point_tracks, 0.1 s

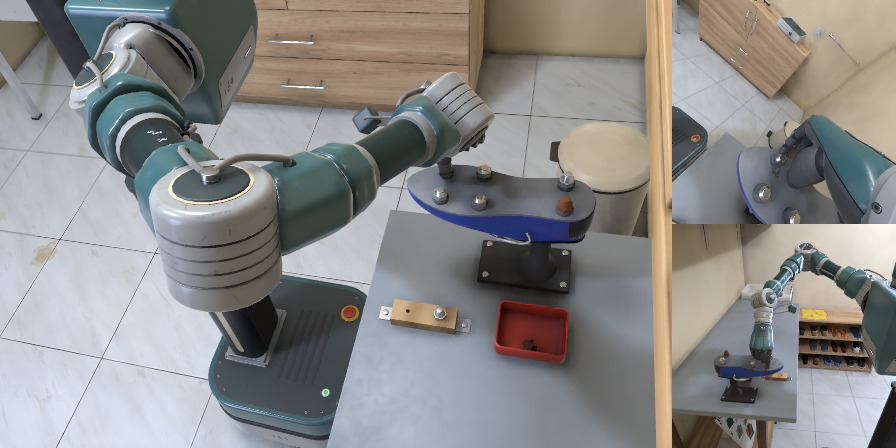R 160 -86 920, 16 60 78, 16 -80 58, 5, tips 15 33 124, 16 60 126, 7 45 63, -10 42 56, -22 41 51. Base. Camera 896, -16 -60 -78
0: (443.9, 100.4, 0.826)
1: (445.2, 169.6, 0.913)
2: (446.2, 156.7, 0.927)
3: (0.015, 0.033, 0.124)
4: (0.016, 0.060, 0.126)
5: (0.007, 0.045, 0.063)
6: (-0.010, 0.042, 0.056)
7: (-0.022, 0.041, 0.051)
base: (0.000, 0.000, 0.000)

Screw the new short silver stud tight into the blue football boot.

0: (443.8, 100.1, 0.825)
1: (445.5, 168.0, 0.914)
2: (446.3, 157.7, 0.925)
3: (0.018, 0.041, 0.122)
4: (0.017, 0.052, 0.123)
5: (0.006, 0.044, 0.063)
6: (-0.011, 0.042, 0.056)
7: (-0.022, 0.042, 0.051)
